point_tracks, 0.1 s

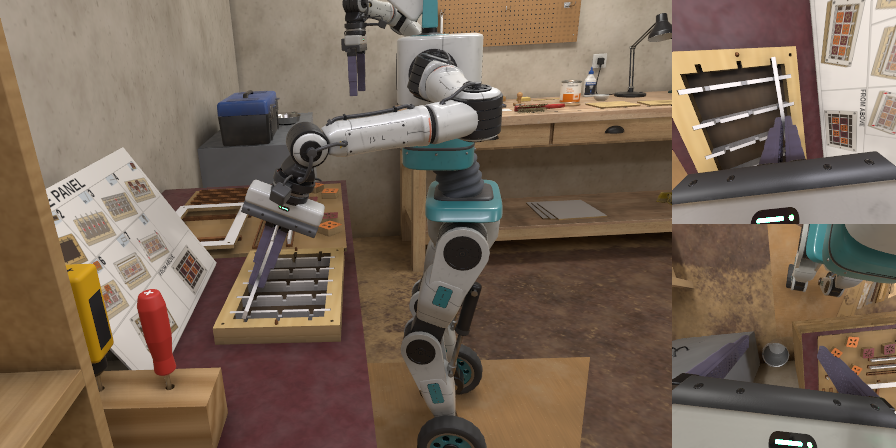R 71 -436 1637, 5 94 35, -23 35 -91, 128. L -138 96 900, -36 86 36, -93 -34 -10, 5. Base. Camera 450, -5 -94 -35
0: (355.4, 49.6, 1.595)
1: (361.0, 86.3, 1.704)
2: (352.3, 91.3, 1.570)
10: (279.0, 218.5, 0.856)
11: (251.0, 274.4, 0.898)
12: (264.5, 279.1, 0.901)
base: (0.000, 0.000, 0.000)

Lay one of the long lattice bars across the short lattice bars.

0: (355.4, 49.6, 1.595)
1: (361.0, 86.3, 1.704)
2: (352.2, 91.3, 1.570)
10: (280.9, 220.3, 0.858)
11: (254.1, 276.6, 0.900)
12: (264.9, 280.3, 0.902)
